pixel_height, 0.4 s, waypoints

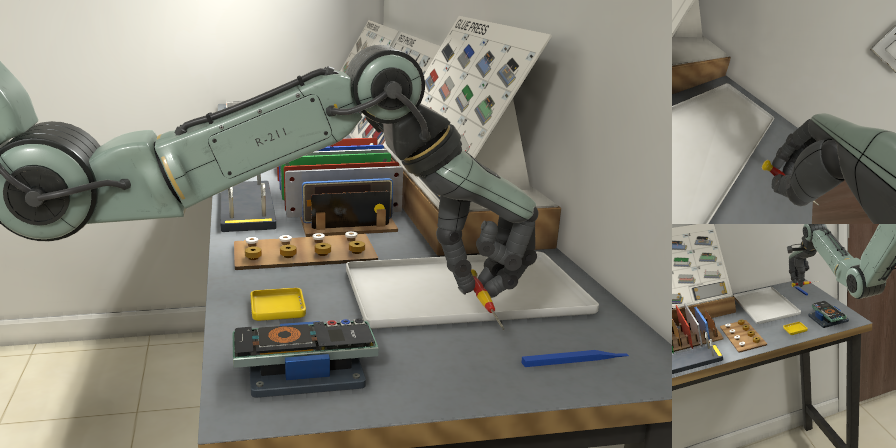R 167 338 723, 0 100 0, 99 0 11, 7, tips 20 41 148, 31 67 150, 8 68 149, -14 51 67. Base. Camera 425, 0 35 94, 100 0 0

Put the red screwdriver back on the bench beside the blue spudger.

R479274092500500500493t503510498i499495498m500495498r500501500 B500500500
